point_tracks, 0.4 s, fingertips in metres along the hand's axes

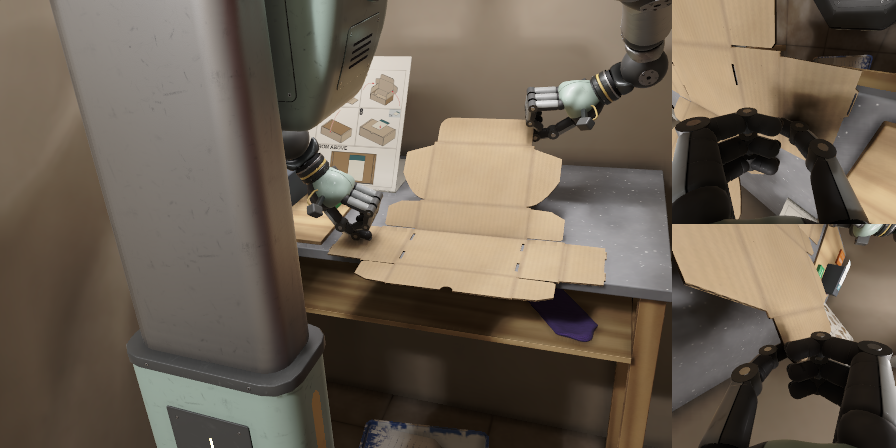R 380 -184 1279, -71 41 57, -68 -60 -42, 0, tips 0 0 145, 23 11 109, 0 11 108, -23 11 109. L 55 17 1239, 61 74 30, -72 36 59, 0, tips 0 -1 144, 23 -11 108, 0 -12 108, -23 -11 108. Base. Camera 594, -9 -89 -45
0: (583.8, 98.4, 1.211)
1: (530.1, 133.4, 1.283)
2: (524.5, 126.8, 1.275)
3 thumb: (0.000, 0.000, 0.145)
4 index: (0.023, 0.011, 0.109)
5 middle: (0.000, 0.011, 0.108)
6 ring: (-0.023, 0.011, 0.109)
10: (325.5, 184.5, 1.203)
11: (359.9, 233.7, 1.245)
12: (367.7, 230.1, 1.233)
13 thumb: (0.000, -0.001, 0.144)
14 index: (0.023, -0.011, 0.108)
15 middle: (0.000, -0.012, 0.108)
16 ring: (-0.023, -0.011, 0.108)
base: (0.000, 0.000, 0.000)

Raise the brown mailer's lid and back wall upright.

0: (583.4, 98.5, 1.211)
1: (529.7, 133.5, 1.283)
2: (524.1, 126.9, 1.275)
5 middle: (0.000, 0.012, 0.108)
10: (325.5, 192.5, 1.211)
11: (359.7, 241.1, 1.252)
12: (367.5, 237.5, 1.240)
13 thumb: (0.000, -0.001, 0.145)
14 index: (0.023, -0.012, 0.108)
16 ring: (-0.023, -0.012, 0.108)
